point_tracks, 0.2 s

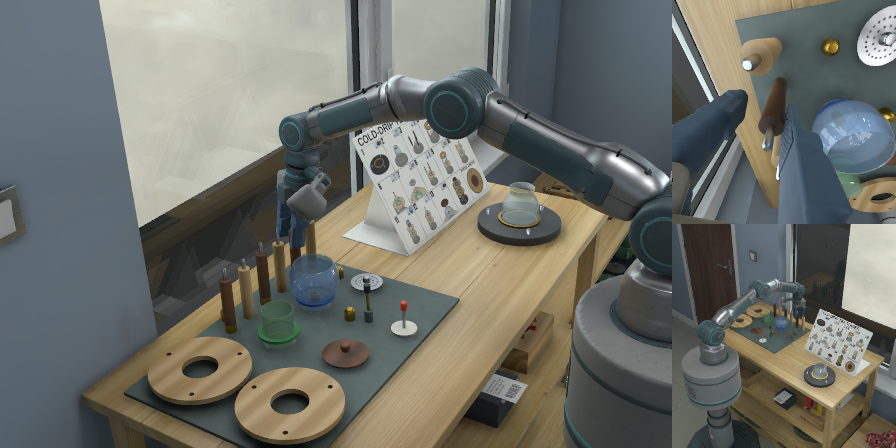R -86 38 1756, -8 92 40, 54 37 -75, 42. Base. Camera 946, -4 -89 -46
0: (298.4, 188.6, 1.708)
1: (288.0, 234.9, 1.779)
2: (302.5, 246.0, 1.732)
base: (0.000, 0.000, 0.000)

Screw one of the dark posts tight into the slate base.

0: (298.4, 188.4, 1.708)
1: (292.6, 238.2, 1.764)
2: (297.7, 242.2, 1.747)
